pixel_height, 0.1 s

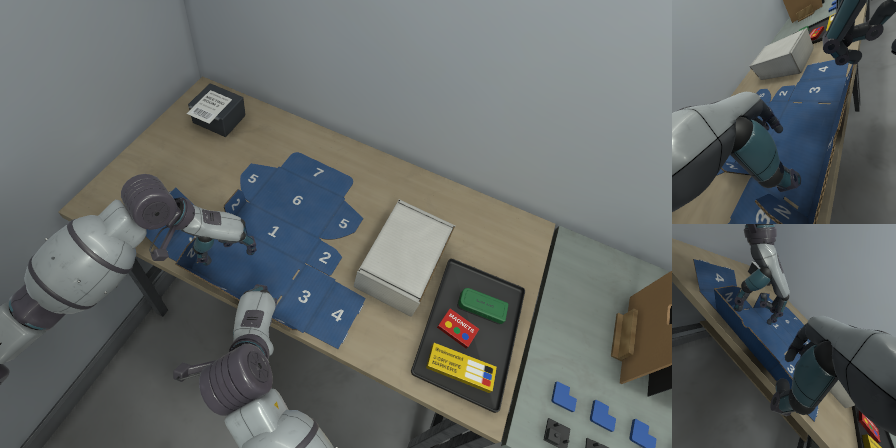R -82 890 323, 10 98 19, 10 -20 98, 22, tips 24 28 133, 26 85 135, 9 54 93. L -177 925 503, 1 100 0, -96 1 -29, 54, tips 22 -7 153, 21 -109 155, 8 -54 93. Base. Camera 987, 7 84 54, 100 -8 0

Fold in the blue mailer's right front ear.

R260340077505503497496t500503500i500499500m500500500 L228262023t500500500i500500500m500500500 B500500500
